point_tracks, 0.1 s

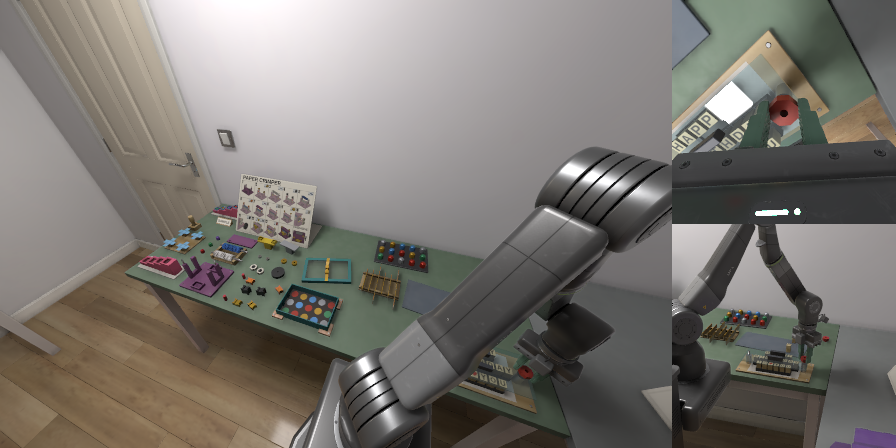R 513 398 604, 0 80 60, 60 48 -64, 29. Base. Camera 751, 0 -80 -60
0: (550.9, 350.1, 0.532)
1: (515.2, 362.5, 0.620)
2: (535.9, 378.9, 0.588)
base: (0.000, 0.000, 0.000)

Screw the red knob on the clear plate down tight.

0: (551.8, 349.5, 0.530)
1: (512.8, 359.6, 0.623)
2: (540.0, 381.0, 0.582)
